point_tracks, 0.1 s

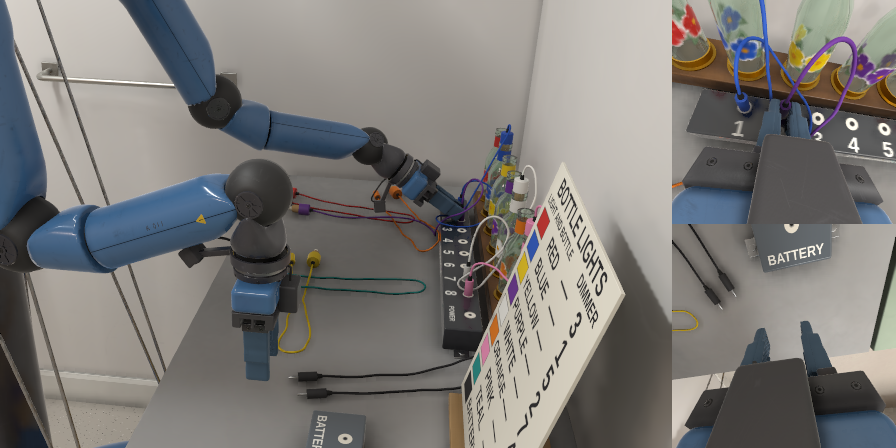R -92 166 919, -3 90 43, -12 43 -90, 41. L 245 -28 1508, 80 57 18, -11 43 -89, 13. Base. Camera 675, 3 -90 -43
0: (259.7, 272.4, 0.867)
1: (266.3, 342.6, 0.946)
2: (256.0, 371.7, 0.892)
10: (409.1, 175.2, 1.486)
11: (455.6, 212.8, 1.493)
12: (455.0, 206.1, 1.522)
base: (0.000, 0.000, 0.000)

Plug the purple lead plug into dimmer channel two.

0: (261.6, 272.3, 0.868)
1: (267.8, 342.5, 0.947)
2: (257.5, 371.5, 0.893)
10: (408.6, 178.9, 1.489)
11: (453.7, 216.5, 1.503)
12: (453.3, 212.4, 1.521)
